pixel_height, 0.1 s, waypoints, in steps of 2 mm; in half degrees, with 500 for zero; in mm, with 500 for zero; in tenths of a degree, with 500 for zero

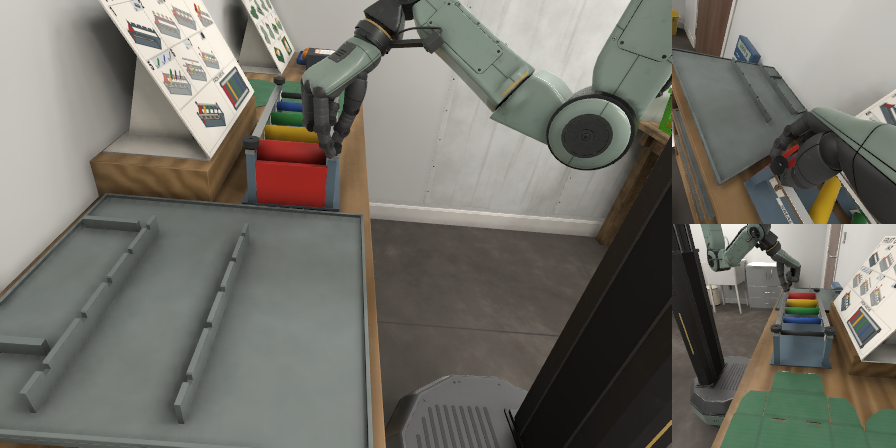R 15 275 660, 0 100 0, -88 0 -47, 0, tips 3 42 149, 37 68 150, 8 54 85, -13 50 75. Base. Camera 1268, 4 55 83, 100 -8 0

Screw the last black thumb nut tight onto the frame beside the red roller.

R332141497502500501499t512507499i493491496m500500500r500500499 B500500500
